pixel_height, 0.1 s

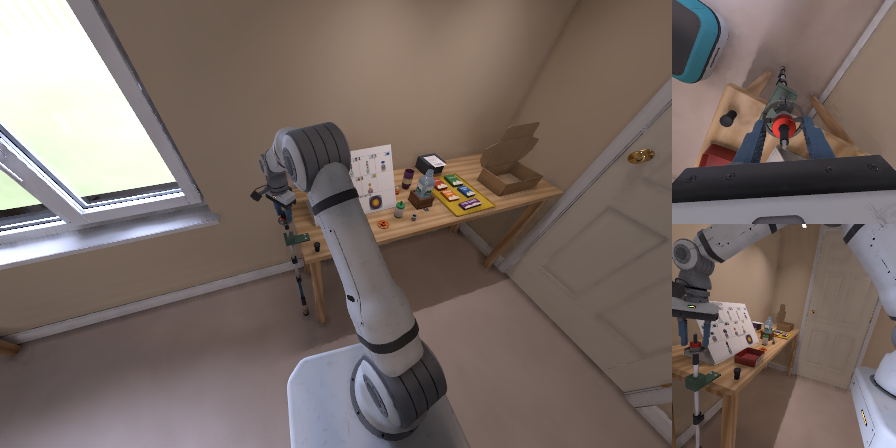R -199 591 627, -1 100 0, -79 -1 61, 44. Camera 749, 0 71 70, 100 0 0

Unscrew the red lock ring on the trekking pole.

R283214158500500500460
